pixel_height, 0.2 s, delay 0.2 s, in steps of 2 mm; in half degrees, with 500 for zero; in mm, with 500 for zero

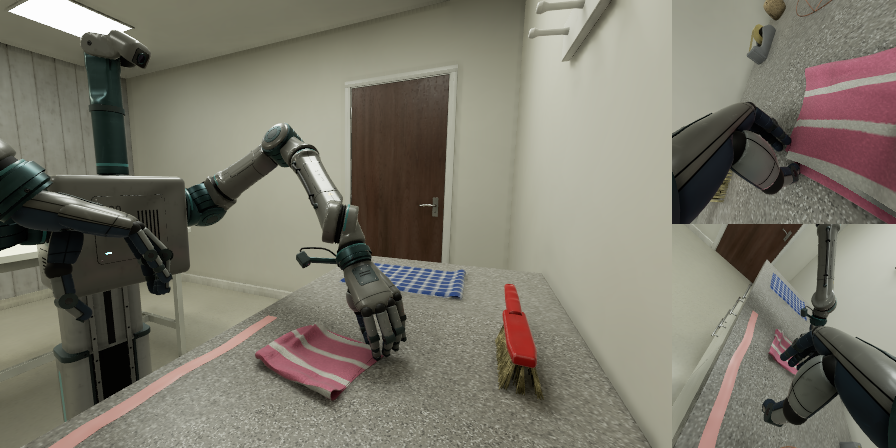R -257 132 355, 19 98 0, 65 -13 75, 60, tips 15 10 122, 21 85 123, 4 85 123, -12 85 120, -28 86 105. L 63 267 486, 20 98 5, -30 1 96, 28, tips 15 -26 122, 21 -69 123, 4 -69 123, -13 -70 119, -27 -71 108. Camera 1193, 0 13 99, 100 0 0

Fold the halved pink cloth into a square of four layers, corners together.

R121295530500500500501t500500500i500500500m500500500r500500500l500500500 L373345461500500500501t501500500i500500501m500500500r500500500l500500500
